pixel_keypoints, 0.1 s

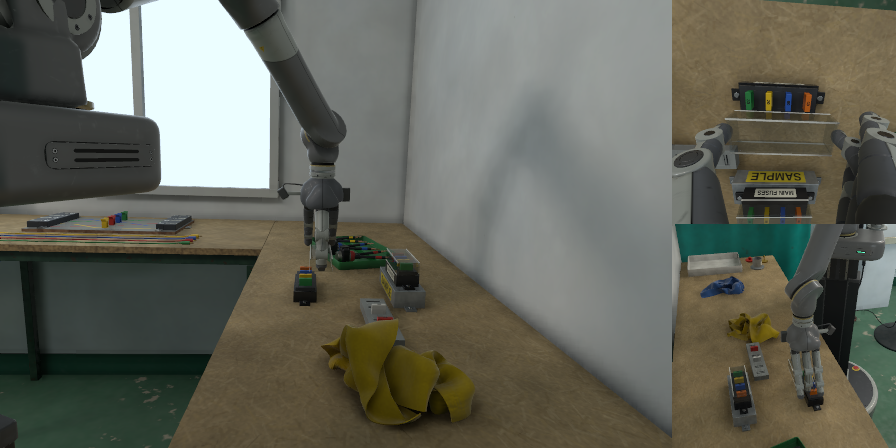R -36 64 1026, -3 98 20, -6 -20 98, 134, tips 0 -82 176, 30 105 172, 0 75 178, -30 106 172. Base. Camera 338, 3 -99 -17

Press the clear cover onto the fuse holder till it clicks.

R472470489472558497471533484t500508502i500500500m500487502r500504498 B500500500
